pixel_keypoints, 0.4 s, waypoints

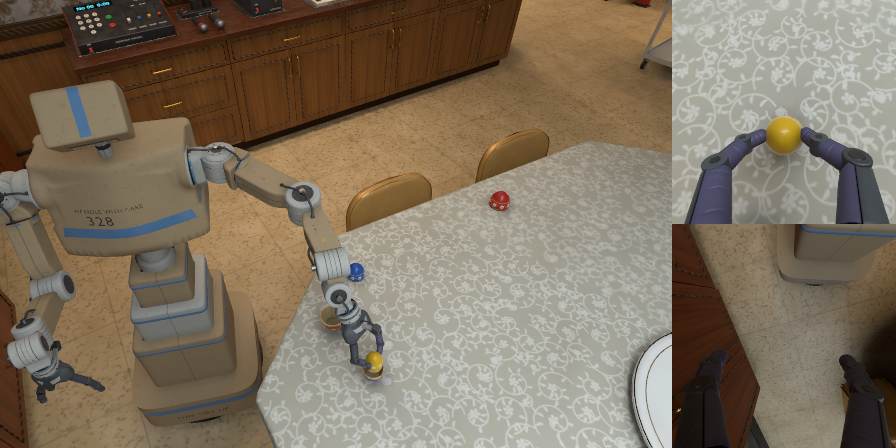R -714 458 1235, 1 70 72, 98 -15 14, 126, tips 0 -74 146, 0 74 147. L 97 350 1196, 41 81 41, -59 58 -56, 35, tips 0 25 145, 0 -26 146. Base. Camera 1191, -1 -70 -71

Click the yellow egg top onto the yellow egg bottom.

R217720500208759500265742500i500500500 L518660517531716520539699513t500480494i500531488 B500500500
